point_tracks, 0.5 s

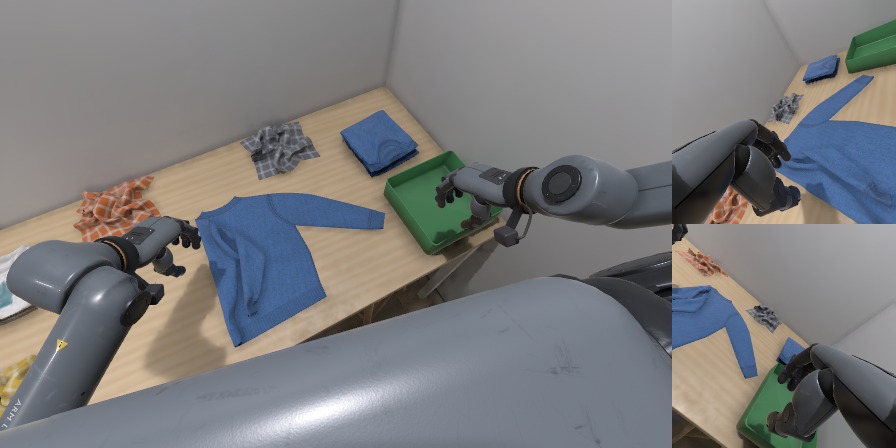R 224 -24 570, 1 46 89, -50 -77 40, 40, tips 17 19 123, 26 75 125, 6 75 124, -15 75 121. L -283 60 575, 1 45 89, -17 88 -45, 35, tips 17 -21 124, 26 -73 125, 6 -73 125, -15 -73 121. Base. Camera 740, 0 -46 -89
0: (482.1, 170.9, 0.464)
1: (466.2, 222.6, 0.558)
2: (445.0, 198.3, 0.582)
3: (0.017, 0.019, 0.123)
4: (0.026, 0.075, 0.125)
5: (0.006, 0.075, 0.124)
6: (-0.015, 0.075, 0.121)
10: (148.9, 226.5, 0.468)
11: (178.0, 268.9, 0.563)
12: (189.5, 241.5, 0.587)
13: (0.017, -0.021, 0.124)
14: (0.026, -0.073, 0.125)
15: (0.006, -0.073, 0.125)
16: (-0.015, -0.073, 0.121)
base: (0.000, 0.000, 0.000)

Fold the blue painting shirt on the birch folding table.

0: (483.8, 171.5, 0.463)
1: (467.6, 223.1, 0.558)
2: (446.3, 198.6, 0.582)
3: (0.017, 0.018, 0.124)
4: (0.026, 0.076, 0.124)
5: (0.006, 0.076, 0.124)
6: (-0.016, 0.075, 0.121)
10: (150.3, 226.1, 0.468)
11: (179.1, 268.7, 0.563)
12: (190.6, 241.2, 0.588)
base: (0.000, 0.000, 0.045)
